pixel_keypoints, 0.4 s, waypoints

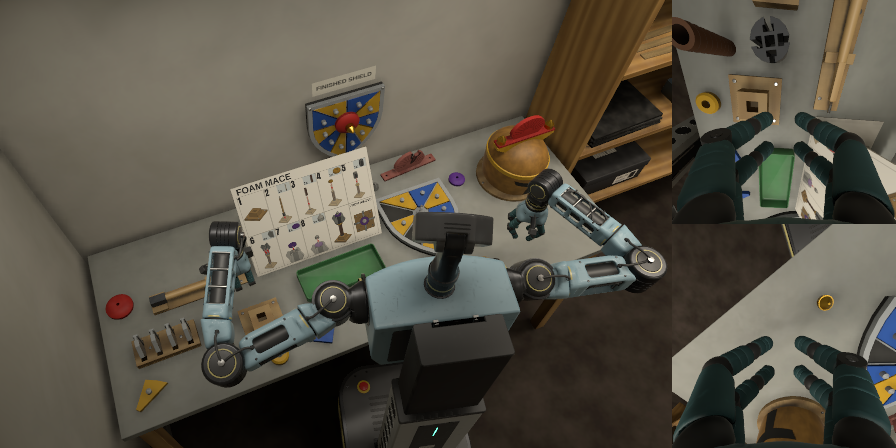R 552 21 1647, 1 56 83, -98 -18 13, 22, tips 19 -19 131, 19 19 131, -19 19 131, -19 -19 131. L -258 148 1519, 3 55 83, -44 -74 51, 21, tips 19 19 131, 19 -19 131, -19 -19 131, -19 19 131. Base. Camera 1515, 0 -56 -83

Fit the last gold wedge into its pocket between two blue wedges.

R696474500690511500679507500i500500500m500500500r500501500 L335605454343630454351642460i500500500m500500500r500500500 B500500500
